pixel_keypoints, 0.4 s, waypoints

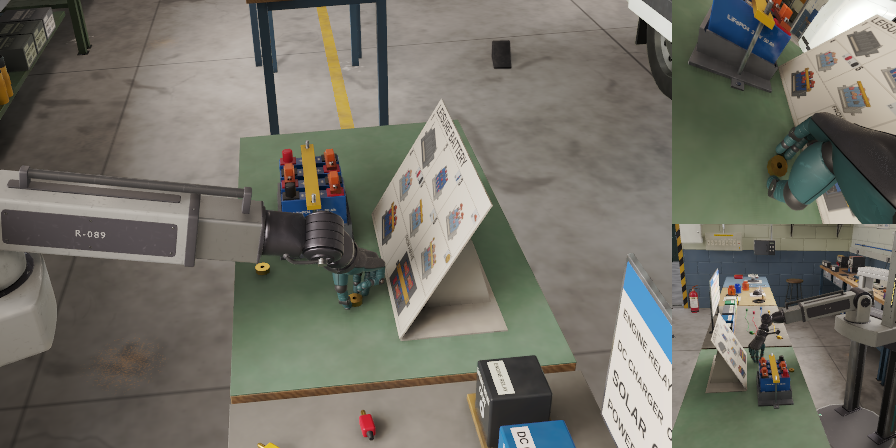R 35 133 1522, 5 84 54, 52 -49 70, 32, tips 15 24 122, 24 71 123, 6 72 123, -8 32 78, -18 32 70. Base. Camera 949, -5 -84 -54

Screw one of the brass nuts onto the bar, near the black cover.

R515528501512616504523598499t500505500i500491500m500494500r500500499l500500501
